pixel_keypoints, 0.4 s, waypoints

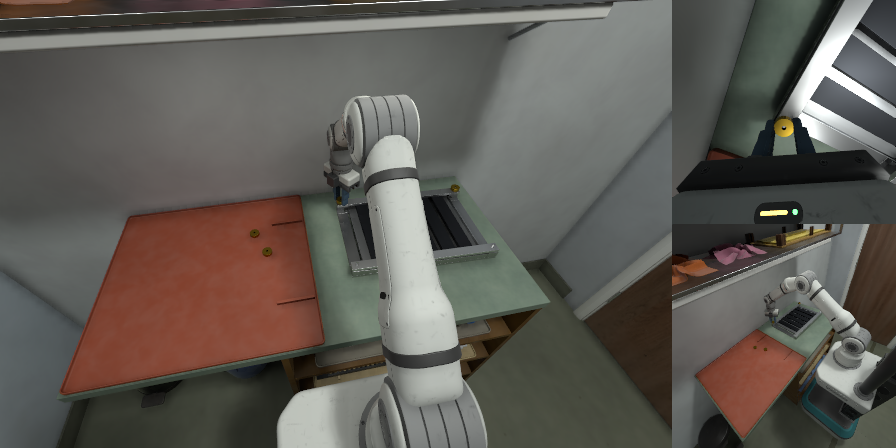R 16 -81 965, 0 69 73, 68 53 -50, 25. Base. Camera 1519, 0 -69 -73

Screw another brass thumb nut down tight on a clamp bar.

R504416500504458496504464505 B500500500
